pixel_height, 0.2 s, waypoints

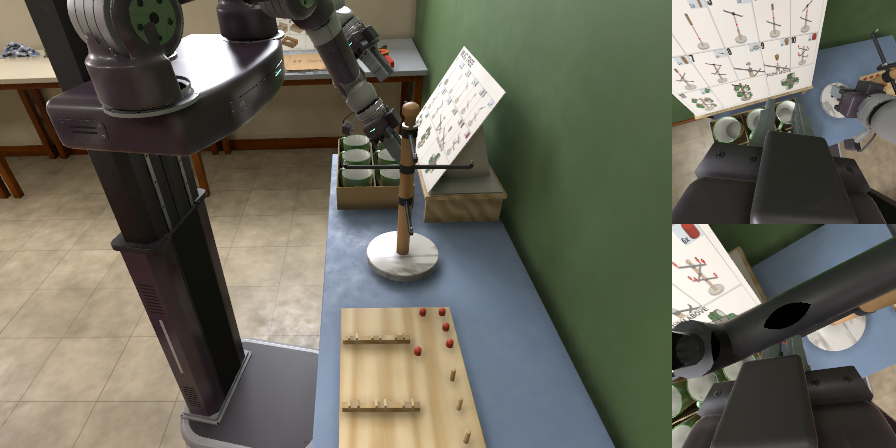R 145 478 932, 57 80 -19, -33 1 -94, 12. L 114 334 1134, 63 71 -33, -46 -1 -89, 26. Base. Camera 686, -2 58 81, 100 4 0

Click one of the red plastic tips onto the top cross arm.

R402160200500500501488 L384072351500500500500 B500500500
